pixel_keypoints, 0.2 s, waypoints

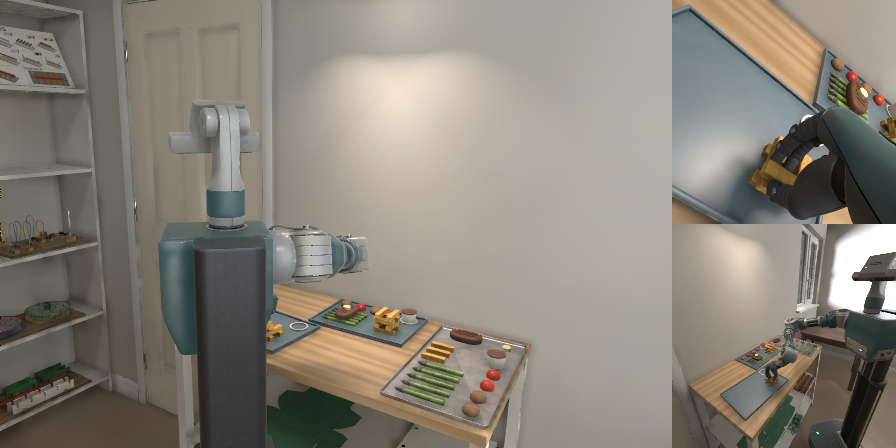R -236 298 1535, -4 98 21, 57 -15 81, 12, tips 15 34 124, 24 61 125, 7 61 125, -10 42 58, -22 41 52. Base. Camera 691, 3 -98 -22

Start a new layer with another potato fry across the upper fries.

R424590501421647504426644497t500506498i500498499m500497499r500501500l500500500 B500500500
